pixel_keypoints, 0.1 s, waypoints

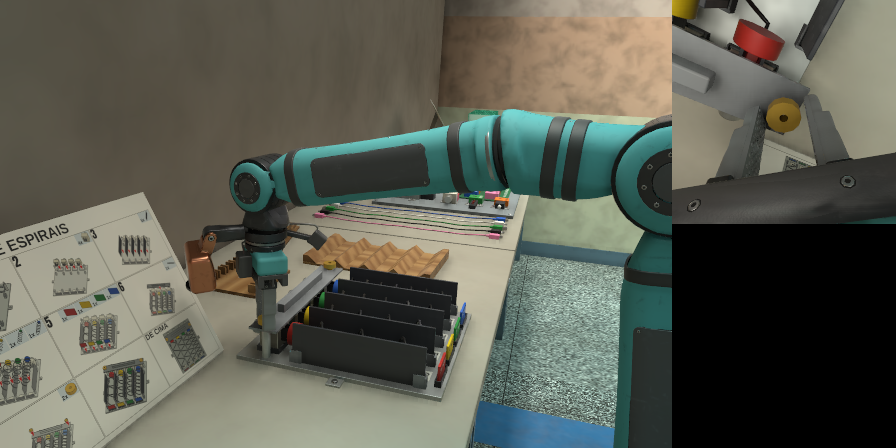R -115 152 979, -2 96 28, 32 27 -91, 34. Base. Camera 1348, 2 -96 -27

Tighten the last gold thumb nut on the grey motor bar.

R429533501418630491442643510 B500500500
